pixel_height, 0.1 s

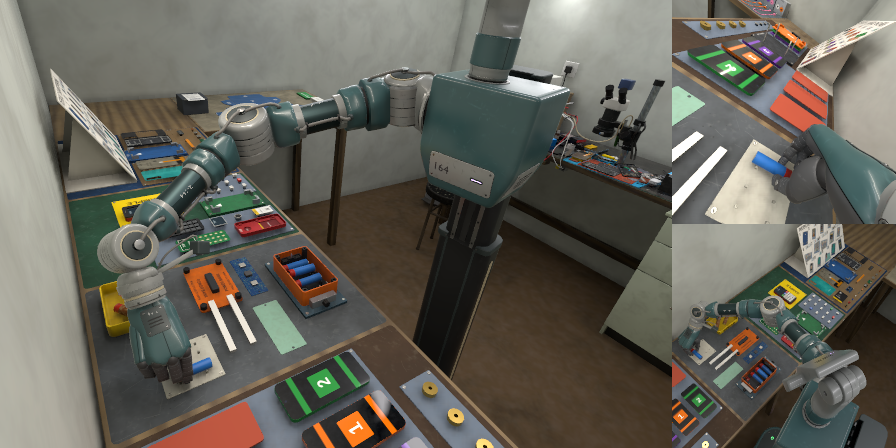R -208 571 435, 6 100 8, 55 4 -84, 5, tips 15 33 125, 16 61 126, 7 44 68, -10 40 60, -21 39 54. Base. Camera 591, 4 52 85, 100 -8 0

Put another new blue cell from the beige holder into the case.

R181362039500500500495t501511497i502490497m500500497r500500499l500501498 B500500500
